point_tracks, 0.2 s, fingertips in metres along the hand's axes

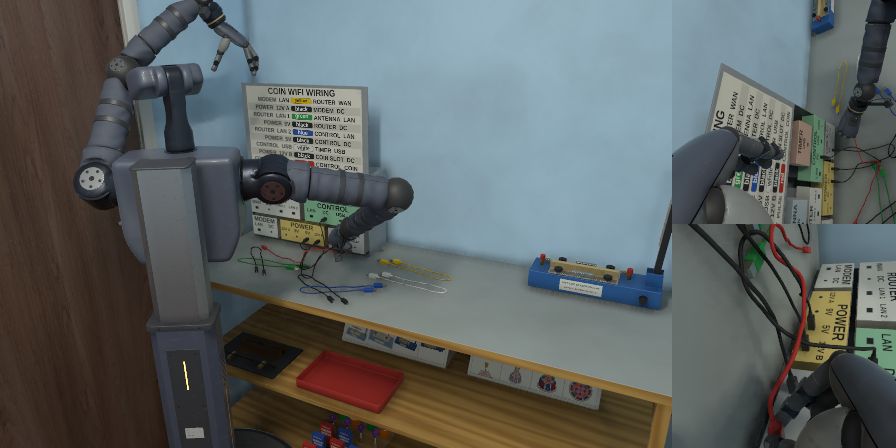R 39 90 2009, 43 44 79, -82 -18 54, 0, tips 16 37 124, 16 58 125, 7 45 63, -10 43 56, -22 42 51. L -308 -467 1712, -13 87 48, -98 -5 -18, 96, tips 15 12 123, 21 -106 124, 4 -106 125, -13 -107 122, -28 -104 102. Base. Camera 1599, -3 -94 -35
0: (331.6, 234.2, 1.914)
1: (348.5, 249.0, 2.004)
2: (343.8, 247.8, 2.015)
3 thumb: (0.016, 0.037, 0.124)
4 index: (0.016, 0.058, 0.125)
5 middle: (0.007, 0.045, 0.063)
6 ring: (-0.010, 0.043, 0.056)
7 little: (-0.022, 0.042, 0.051)
10: (235.2, 27.6, 1.655)
11: (213.7, 66.6, 1.702)
12: (252.6, 70.5, 1.723)
13 thumb: (0.015, 0.012, 0.123)
14 index: (0.021, -0.106, 0.124)
15 middle: (0.004, -0.106, 0.125)
16 ring: (-0.013, -0.107, 0.122)
17 little: (-0.028, -0.104, 0.102)
base: (0.000, 0.000, 0.000)

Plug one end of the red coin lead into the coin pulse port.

0: (334.6, 235.0, 1.922)
1: (349.8, 249.6, 2.015)
2: (344.9, 248.6, 2.025)
3 thumb: (0.018, 0.062, 0.113)
4 index: (0.021, 0.033, 0.113)
7 little: (-0.021, 0.042, 0.051)
10: (235.1, 27.6, 1.655)
11: (213.6, 66.6, 1.702)
12: (252.5, 70.5, 1.723)
